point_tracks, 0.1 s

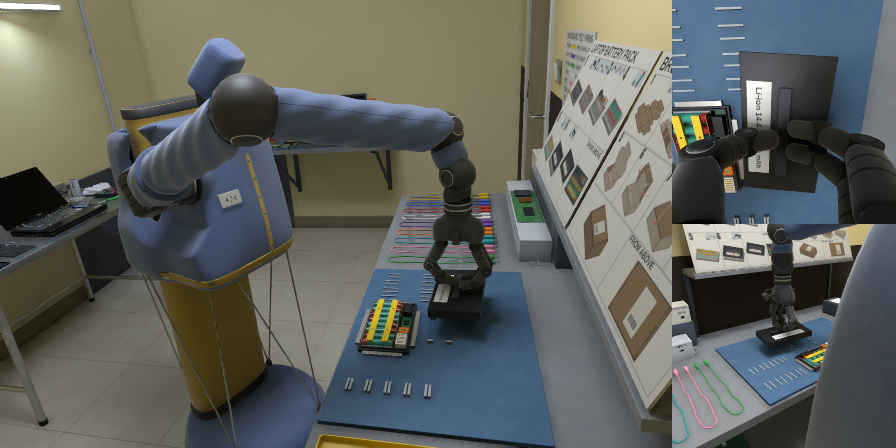R 283 140 1115, 10 93 35, 94 3 -35, 8, tips 0 -17 160, 15 13 160, -15 13 161. Base. Camera 1454, -10 -93 -36
0: (457.2, 235.9, 1.073)
1: (451.6, 283.4, 1.120)
2: (464.2, 284.3, 1.110)
3: (0.000, -0.017, 0.160)
4: (0.015, 0.013, 0.160)
5: (-0.015, 0.013, 0.161)
base: (0.000, 0.000, 0.000)

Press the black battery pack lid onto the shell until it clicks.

0: (434.4, 239.4, 1.066)
1: (430.9, 287.4, 1.111)
2: (439.8, 288.0, 1.105)
3: (0.000, -0.009, 0.155)
4: (0.015, 0.008, 0.158)
5: (-0.015, 0.007, 0.157)
